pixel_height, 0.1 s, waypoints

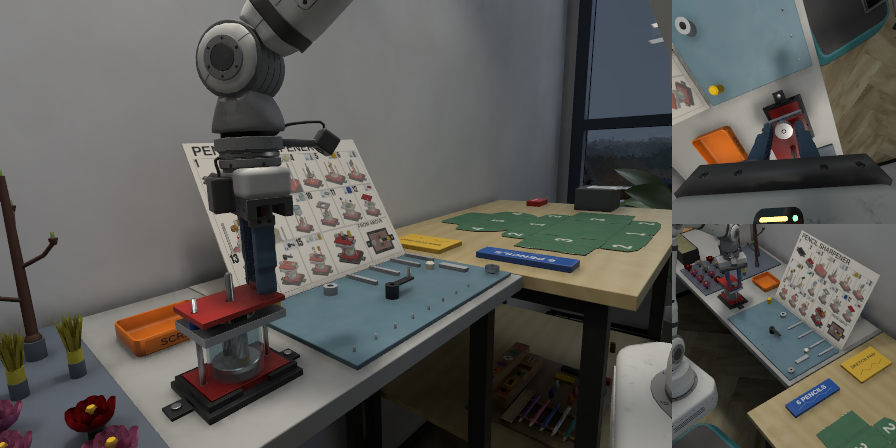R -90 136 420, 0 100 -1, 47 -1 -88, 31. Camera 245, -1 19 98, 100 5 0

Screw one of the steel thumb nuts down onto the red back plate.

R259276109500456500500
